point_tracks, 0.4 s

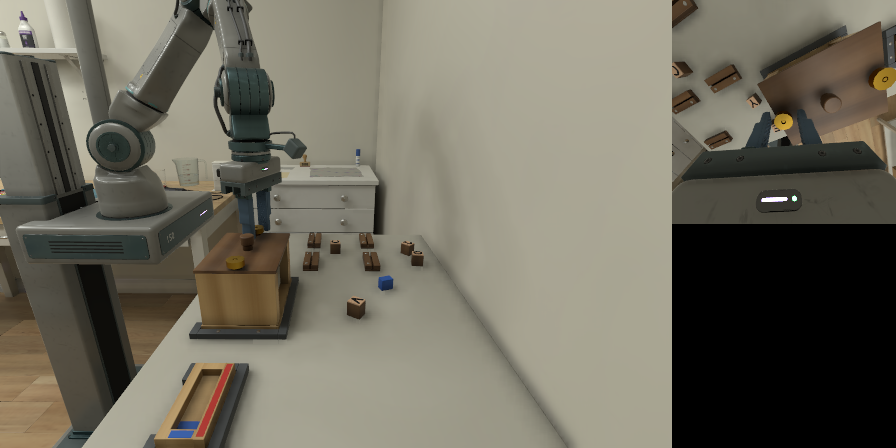R -141 7 583, -1 94 33, -35 31 -88, 37. Base. Camera 316, 1 -95 -32
0: (250.8, 159.0, 0.543)
1: (264.7, 222.0, 0.608)
2: (246.4, 232.3, 0.558)
base: (0.000, 0.000, 0.000)

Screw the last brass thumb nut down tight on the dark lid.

0: (250.9, 158.7, 0.543)
1: (250.7, 222.2, 0.605)
2: (262.2, 231.6, 0.560)
